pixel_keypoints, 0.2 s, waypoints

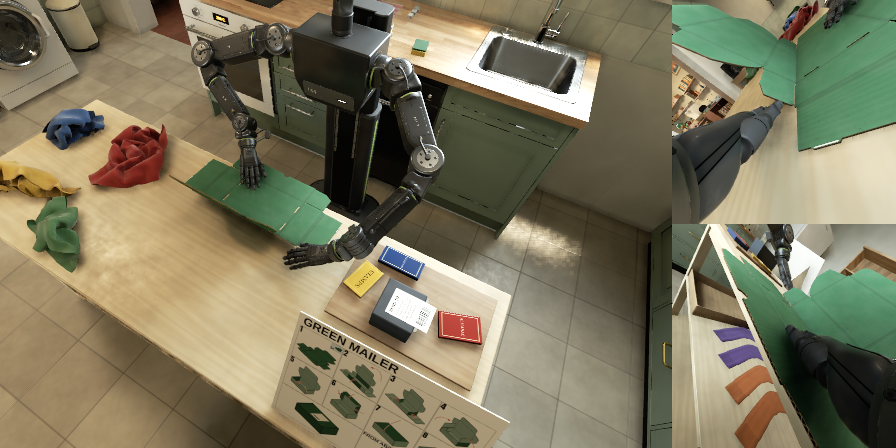R -296 -166 1318, 0 79 61, 21 60 -77, 25, tips 47 87 62, 22 120 82, 4 129 85, -15 122 82, -33 102 73. L -68 121 1093, -19 56 80, 98 19 10, 25, tips 47 -87 63, 22 -121 81, 4 -129 85, -15 -122 82, -34 -104 70. Base. Camera 1769, 5 -59 -81

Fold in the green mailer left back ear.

R415393506420431506420438516t500500500i497491509m503472520r503488511l500501498 L477520507480553506463548506t500500500i500500500m500500500l500500500 B500500500
